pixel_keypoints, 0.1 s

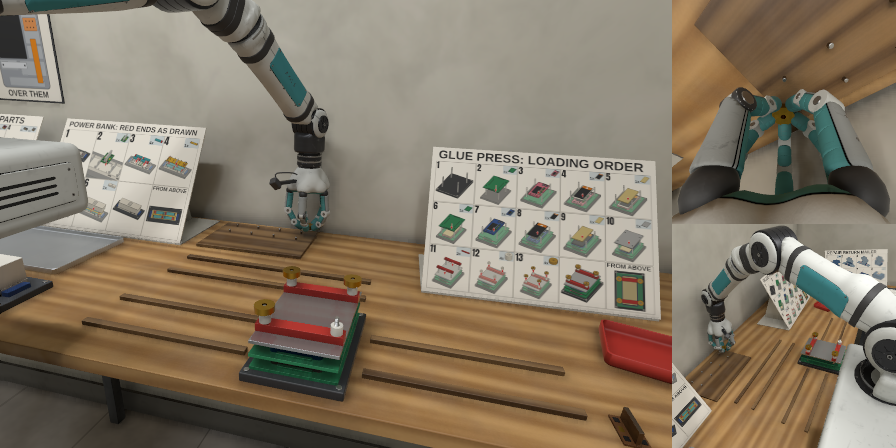R -72 1 983, -4 95 32, 22 -30 93, 20, tips 0 -19 145, 17 -6 145, 9 14 144, -10 16 145, -18 -6 145. Base. Camera 361, 4 -95 -32

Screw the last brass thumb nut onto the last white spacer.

R479423474477497482479491468t500518489i474510482m486479483r515477482l527508481 B500500500
